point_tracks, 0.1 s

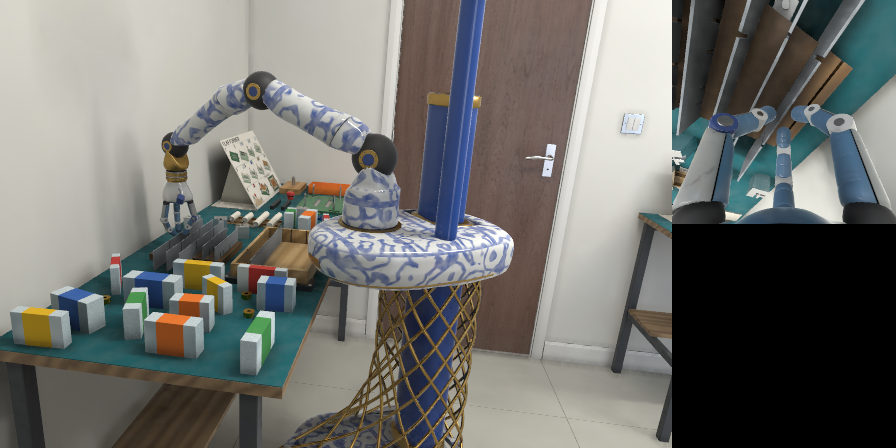R -466 17 1531, -4 96 29, -99 -8 12, 22, tips 0 -19 146, 16 9 146, -16 9 146. Base. Camera 1342, 5 -96 -28
0: (176.3, 189.2, 1.496)
1: (184.7, 229.3, 1.528)
2: (171.4, 228.1, 1.533)
3: (0.000, -0.019, 0.146)
4: (0.016, 0.009, 0.146)
5: (-0.016, 0.009, 0.146)
base: (0.000, 0.000, 0.000)

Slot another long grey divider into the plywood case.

0: (176.4, 192.3, 1.499)
1: (184.7, 232.2, 1.531)
2: (171.5, 231.0, 1.536)
3: (0.000, -0.020, 0.146)
4: (0.016, 0.010, 0.146)
